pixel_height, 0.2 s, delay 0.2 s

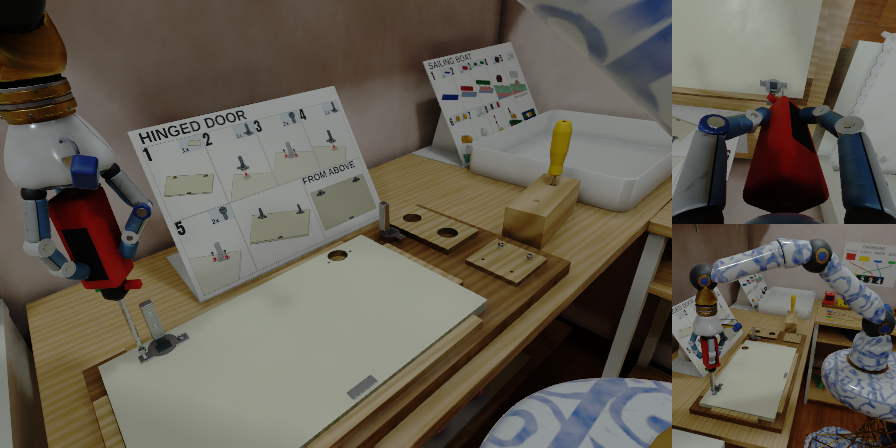R -276 214 370, -2 100 1, -97 -1 -25, 41, tips 0 -25 145, 22 15 146, -28 17 146. Base. Camera 416, -4 48 88, 100 9 0

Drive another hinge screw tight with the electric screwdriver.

R103256196500500500485t498520490i467489482m540480475
